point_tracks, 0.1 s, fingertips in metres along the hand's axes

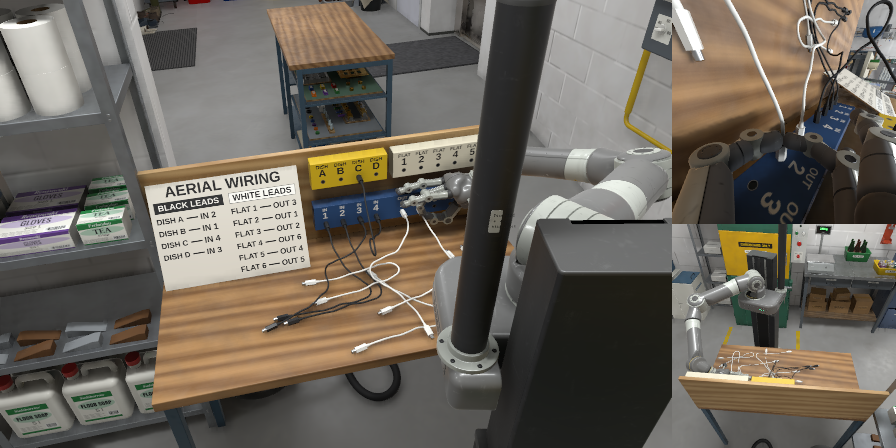R 251 -27 1466, -78 54 33, -62 -54 -57, 0, tips 0 -14 159, 30 95 176, 0 8 161, -30 95 176. Base. Camera 944, -4 -80 -59
0: (456.6, 190.8, 1.426)
1: (423.1, 215.7, 1.471)
2: (419.6, 211.9, 1.460)
3 thumb: (0.000, -0.014, 0.159)
4 index: (0.030, 0.095, 0.176)
5 middle: (0.000, 0.008, 0.161)
6 ring: (-0.030, 0.095, 0.176)
base: (0.000, 0.000, 0.000)

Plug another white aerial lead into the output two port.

0: (457.0, 190.7, 1.425)
1: (423.5, 215.6, 1.470)
2: (419.9, 211.8, 1.459)
3 thumb: (0.000, -0.013, 0.156)
4 index: (0.030, 0.111, 0.168)
5 middle: (0.000, 0.007, 0.156)
6 ring: (-0.030, 0.114, 0.165)
